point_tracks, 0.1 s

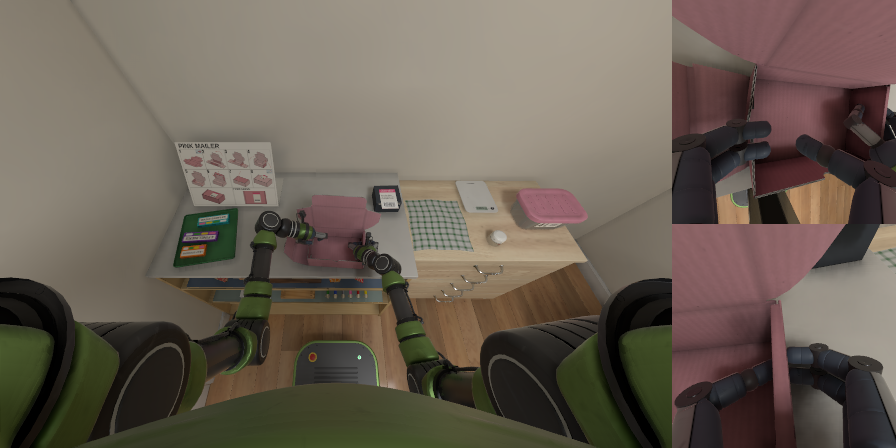R 120 81 981, 7 -26 96, 100 8 -5, 5, tips 0 -12 127, 12 10 129, -12 10 129. L -81 66 914, 35 31 88, 94 -9 -34, 23, tips 0 20 129, 12 -21 131, -12 -20 131. Base. Head 0 57. Camera 1753, 0 -54 -84
0: (363.9, 252.2, 0.866)
1: (359.5, 241.3, 0.982)
2: (365.1, 241.8, 0.981)
3: (0.000, -0.012, 0.127)
4: (0.012, 0.010, 0.129)
5: (-0.012, 0.010, 0.129)
10: (300.9, 230.9, 0.808)
11: (319.9, 238.8, 0.907)
12: (310.3, 239.5, 0.921)
13: (0.000, 0.020, 0.129)
14: (0.012, -0.021, 0.131)
15: (-0.012, -0.020, 0.131)
base: (0.000, 0.000, 0.000)
head: (0.001, 1.000)

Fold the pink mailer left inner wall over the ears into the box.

0: (363.7, 253.5, 0.873)
1: (359.5, 241.8, 0.988)
2: (364.2, 242.1, 0.987)
3: (0.000, -0.009, 0.125)
4: (0.012, 0.005, 0.127)
5: (-0.012, 0.005, 0.127)
10: (289.9, 228.3, 0.787)
11: (311.5, 234.5, 0.886)
12: (302.9, 235.8, 0.900)
13: (0.000, 0.016, 0.128)
14: (0.012, -0.018, 0.130)
15: (-0.012, -0.017, 0.130)
head: (0.003, 1.000)
